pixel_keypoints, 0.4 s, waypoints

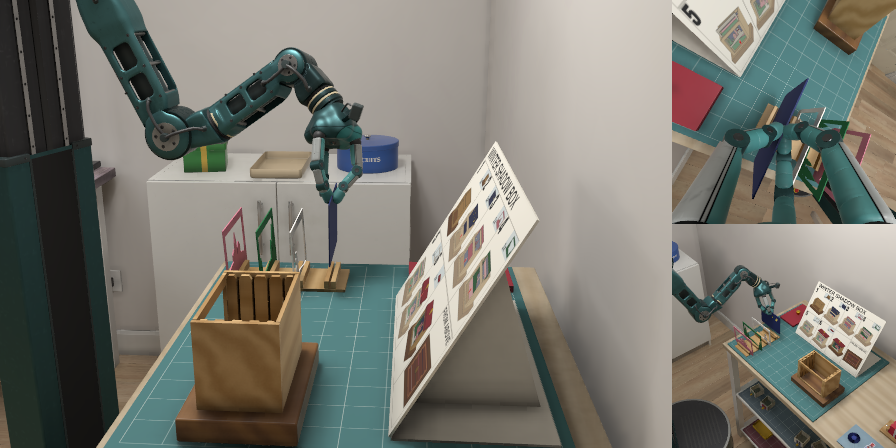R -8 -50 1319, -3 97 -22, -100 -1 9, 0, tips 0 -9 153, 5 3 150, -5 3 152. Camera 503, -1 -96 -29

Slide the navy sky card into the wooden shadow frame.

R490323448509427444465427448t500536471i463478461m537478457
